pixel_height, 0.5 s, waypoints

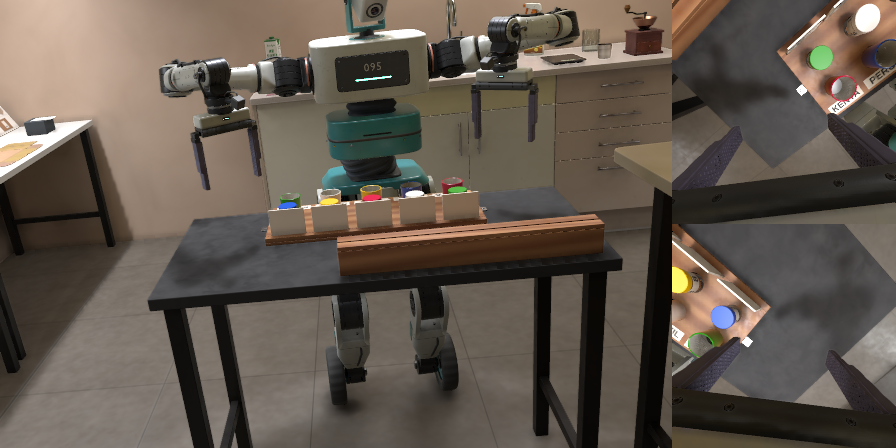R -304 458 1559, 0 100 0, -84 0 -54, 128. L 385 439 1641, 0 100 2, -85 -1 53, 128. Base. Camera 642, -4 36 93, 99 10 0

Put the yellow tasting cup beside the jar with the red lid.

R231177183500500500501 L546138186498500500501 B500500500
